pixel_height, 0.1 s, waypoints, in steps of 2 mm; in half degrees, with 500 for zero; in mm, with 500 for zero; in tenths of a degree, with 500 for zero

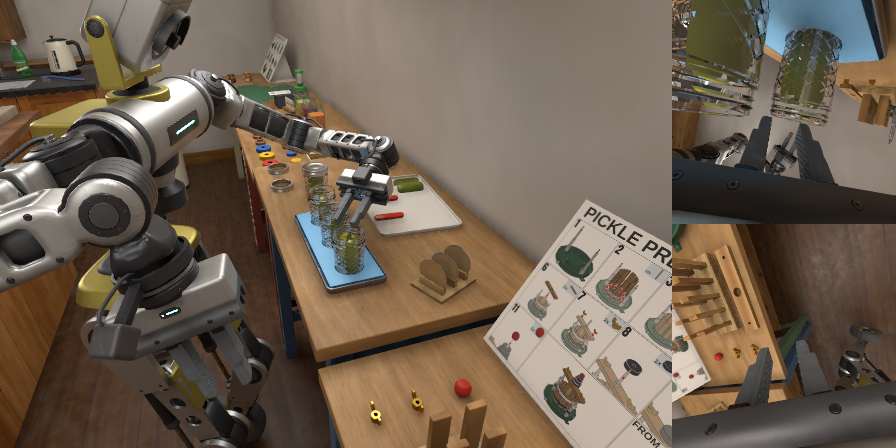R -125 352 303, 29 96 -4, -94 28 -20, 28. L 8 435 767, -44 37 -82, 88 -1 -47, 28. Base. Camera 1413, -2 50 87, 100 3 0

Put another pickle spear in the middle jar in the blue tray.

R223376531500500501500 L346216492500500500508 B500500500
